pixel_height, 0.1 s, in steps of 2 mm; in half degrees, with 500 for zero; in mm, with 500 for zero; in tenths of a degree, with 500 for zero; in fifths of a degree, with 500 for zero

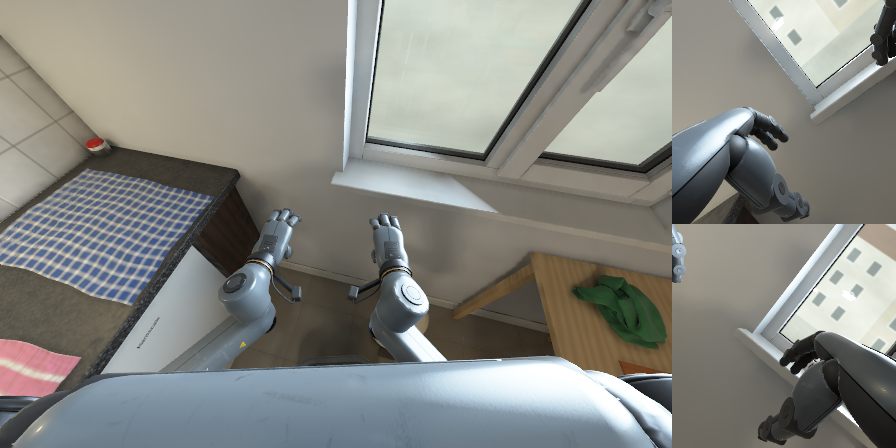R 107 520 314, 0 82 57, 2 -57 82, 75, tips 17 1 124, 28 92 125, 6 93 125, -17 93 121. L -117 516 324, 10 81 57, -15 58 -80, 75, tips 16 -1 124, 28 -92 125, 6 -92 125, -17 -93 121. Base. Head -2 55. Camera 1521, 0 82 57, 100 0 0

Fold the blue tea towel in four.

R375238501500500500501t500500500i500500500m500499500r500499500 L291234502500500500501t500500500i500500500m500500500r500500500 B523502578
